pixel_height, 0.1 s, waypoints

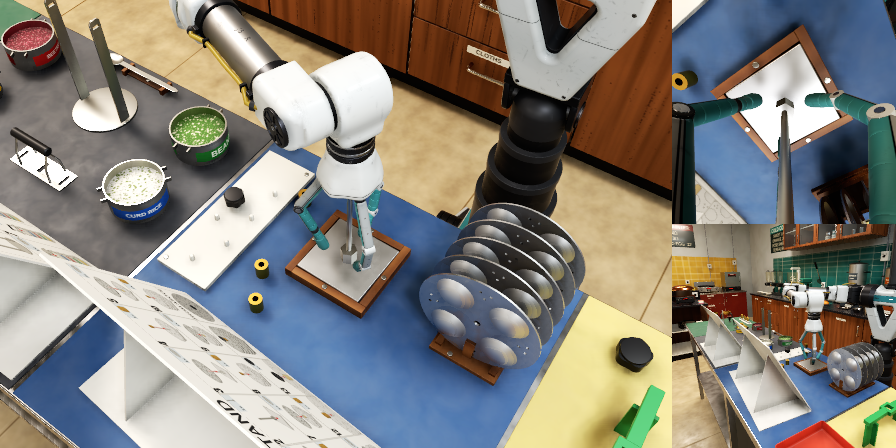R 17 830 608, 0 100 0, 99 0 -14, 54, tips 0 -34 200, 29 17 200, -29 17 200. Base. Camera 879, 0 79 62, 100 0 0

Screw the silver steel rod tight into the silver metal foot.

R348223100500488500530t500484500i515509500m485508500 B500500500
